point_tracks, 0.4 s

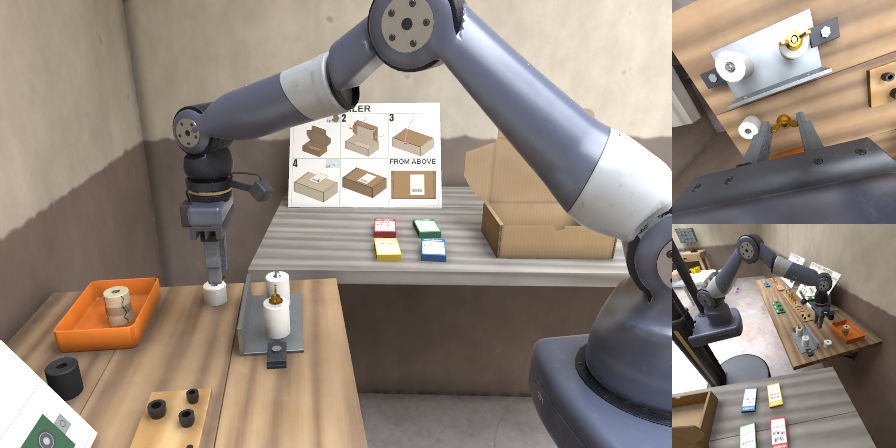R -188 72 805, 0 94 34, 3 34 -94, 37. Base. Camera 1253, -1 -94 -35
0: (210.1, 196.3, 0.764)
1: (220.0, 261.0, 0.832)
2: (213.3, 276.5, 0.778)
base: (0.000, 0.000, 0.000)

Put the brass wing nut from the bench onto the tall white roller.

0: (226.4, 184.0, 0.772)
1: (229.8, 254.1, 0.821)
2: (235.6, 258.1, 0.806)
